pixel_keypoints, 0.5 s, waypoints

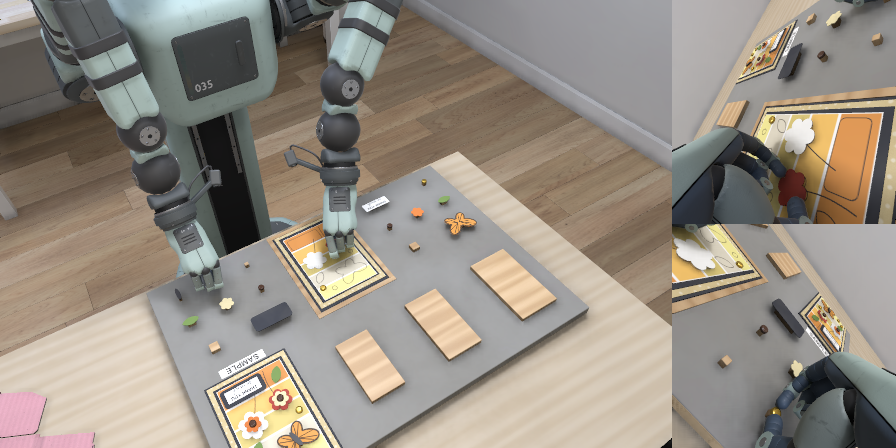R -202 94 875, 5 68 73, 51 61 -61, 3, tips 15 25 91, 15 46 92, 5 36 62, -8 34 55. L 0 39 918, 5 68 73, 0 -73 68, 13, tips 14 -20 90, 14 -56 91, 5 -36 58, -8 -35 51. Base. Camera 1516, -5 -68 -73

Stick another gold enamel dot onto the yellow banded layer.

R359512500376578498379590502t500503499i501498498m500500497r500500497 L495460504499519509499550498t499510500i499487501m500500505r500501504 B500500500
